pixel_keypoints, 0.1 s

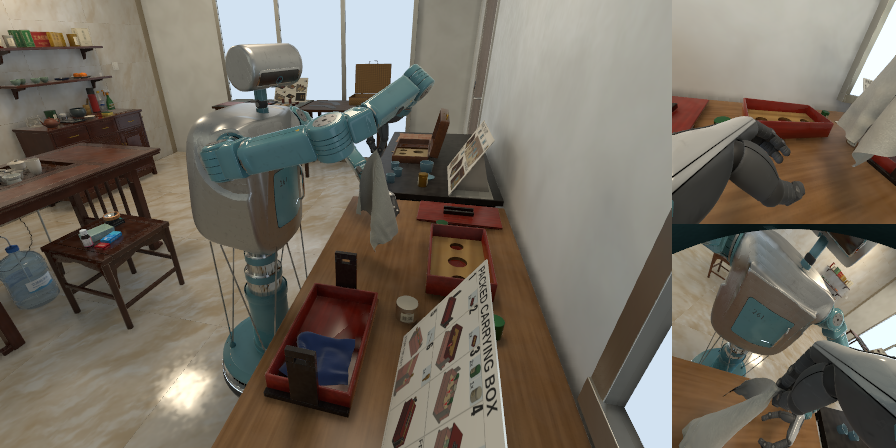R 119 -208 1012, 2 89 46, -76 -29 58, 0, tips 12 40 124, 21 45 124, 5 49 126. L 166 -30 1251, -23 88 -43, -95 -12 27, 40, tips 15 -20 124, 21 -76 125, 4 -75 125. Base. Camera 664, -3 -88 -47

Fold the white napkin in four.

R540330500t506522491i499488495m500492496 L546457483534497470549497474t500501500i500501500m500501500 B500500500
